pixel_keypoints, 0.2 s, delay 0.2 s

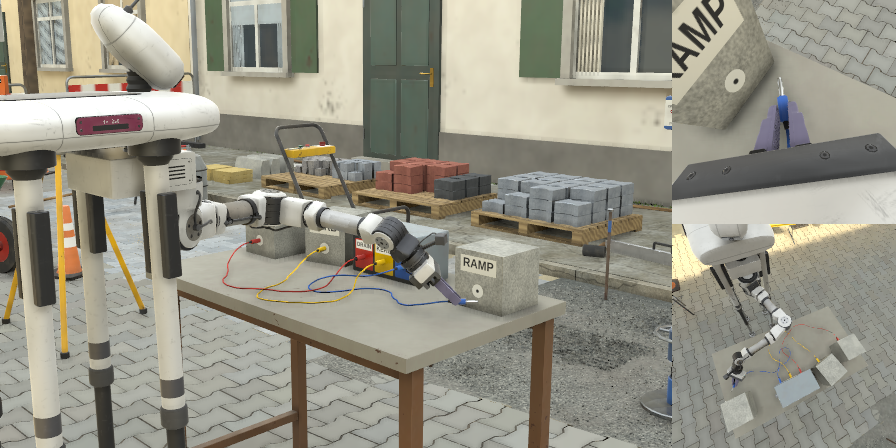R 286 179 2043, 71 70 10, -7 21 -97, 12. Base. Camera 1440, -1 -98 -20

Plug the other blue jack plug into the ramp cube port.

R585557485616603494619606501 B500500500
